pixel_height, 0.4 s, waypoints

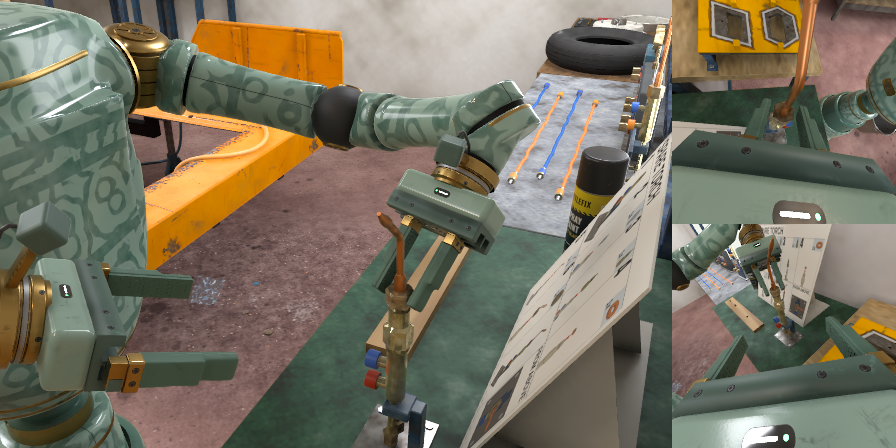R -119 317 412, 82 37 44, 47 0 -88, 110. L 64 370 534, -51 70 -50, -71 -2 70, 37. Base. Camera 602, 0 48 88, 100 1 0

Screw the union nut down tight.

R195320286500500500500 L400286234501422499500
